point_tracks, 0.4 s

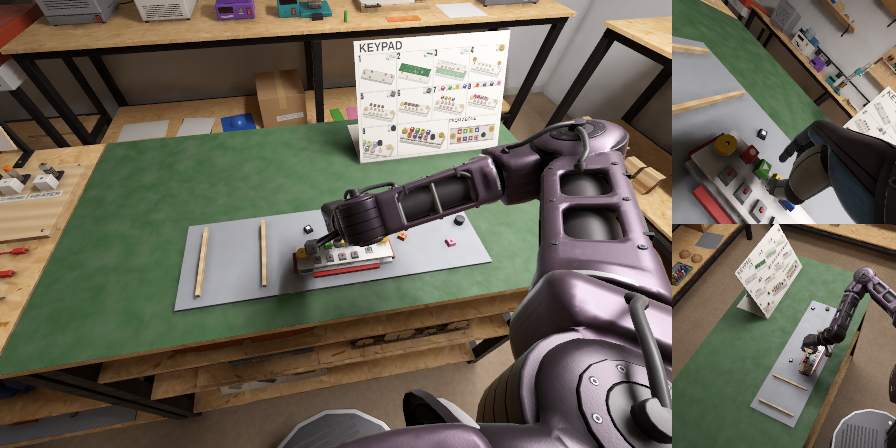R -6 24 608, -1 58 82, -32 -77 54, 14, tips 12 21 104, 13 58 105, 5 36 59, -8 35 52, -18 33 48. Base. Head -24 52. Camera 559, 0 -62 -78
0: (332.1, 196.5, 0.510)
1: (334.6, 241.2, 0.598)
2: (329.4, 228.2, 0.617)
3: (0.012, 0.021, 0.104)
4: (0.013, 0.058, 0.105)
5: (0.005, 0.036, 0.059)
6: (-0.008, 0.035, 0.052)
7: (-0.018, 0.033, 0.048)
base: (0.000, 0.000, 0.000)
head: (-0.412, 0.900)

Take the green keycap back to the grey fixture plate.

0: (325.7, 201.9, 0.517)
1: (329.1, 245.1, 0.606)
2: (323.9, 232.4, 0.624)
4: (0.012, 0.058, 0.105)
5: (0.005, 0.036, 0.061)
6: (-0.008, 0.034, 0.055)
7: (-0.018, 0.033, 0.050)
head: (-0.410, 0.901)
